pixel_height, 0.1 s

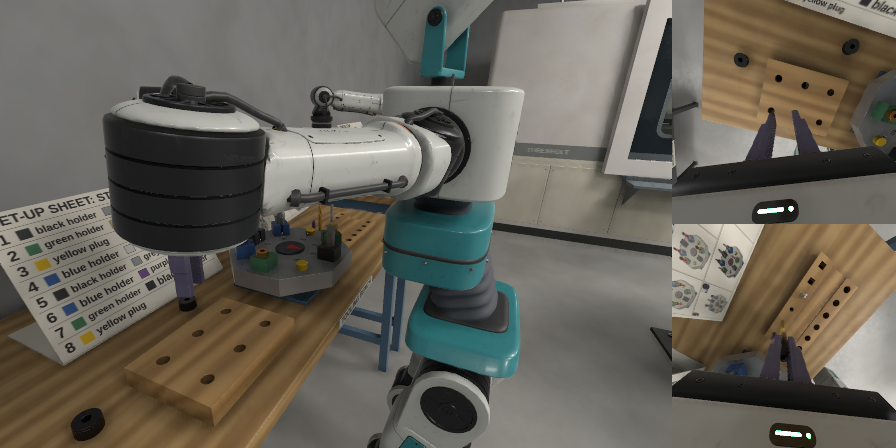R -44 256 1121, 0 100 1, 100 0 4, 11. L -227 279 475, 0 100 0, 2 0 100, 30. Base. Camera 472, 1 35 94, 100 -2 0

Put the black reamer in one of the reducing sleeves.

R314181217499490500489 L190281193500500500500 B500500500
